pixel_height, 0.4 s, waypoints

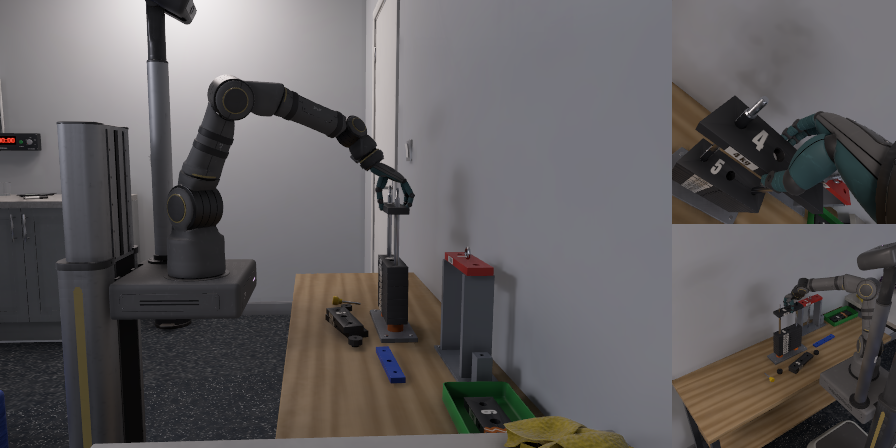R 145 119 1302, 1 100 0, 100 -1 -6, 43, tips 12 13 104, 19 67 105, 5 71 105. Base. Camera 438, 0 13 99, 100 0 0

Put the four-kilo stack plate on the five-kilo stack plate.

R391232251500500500485t505543482i498476494m499474492 B500500500
